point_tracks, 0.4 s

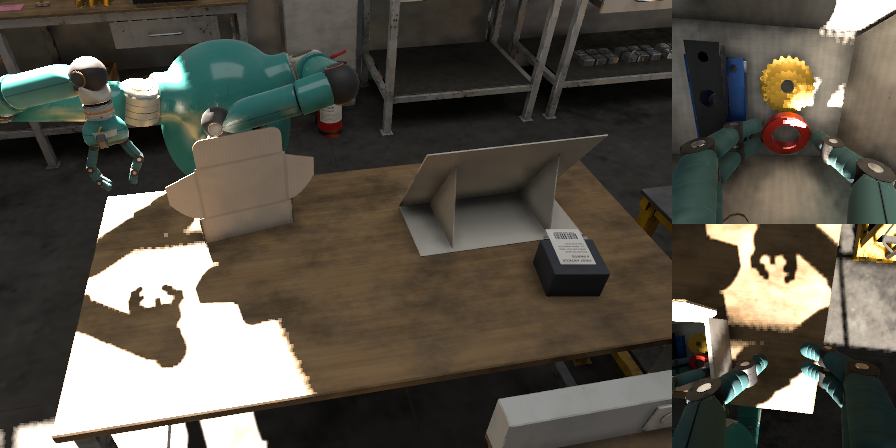R -485 -99 1196, 7 86 50, -94 22 -26, 36, tips 0 -27 146, 12 26 147, -12 27 147. L -286 -57 1397, -3 77 63, -94 19 -28, 53, tips 0 38 145, 12 -32 146, -12 -32 147. Base. Camera 902, 0 -75 -66
0: (103.6, 127.6, 1.136)
1: (131.8, 176.2, 1.203)
2: (105.7, 181.2, 1.189)
3: (0.000, -0.027, 0.146)
4: (0.012, 0.026, 0.147)
5: (-0.012, 0.027, 0.147)
10: (221.1, 162.6, 1.321)
11: (211.8, 203.8, 1.387)
12: (239.6, 198.7, 1.407)
13: (0.000, 0.038, 0.145)
14: (0.012, -0.032, 0.146)
15: (-0.012, -0.032, 0.147)
base: (0.000, 0.000, 0.000)

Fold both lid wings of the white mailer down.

0: (103.6, 127.5, 1.136)
1: (131.9, 176.1, 1.203)
2: (105.7, 181.1, 1.189)
4: (0.012, 0.025, 0.147)
5: (-0.012, 0.026, 0.147)
10: (218.2, 139.4, 1.278)
11: (207.7, 183.3, 1.343)
12: (238.4, 178.1, 1.365)
14: (0.012, -0.037, 0.146)
15: (-0.012, -0.037, 0.147)
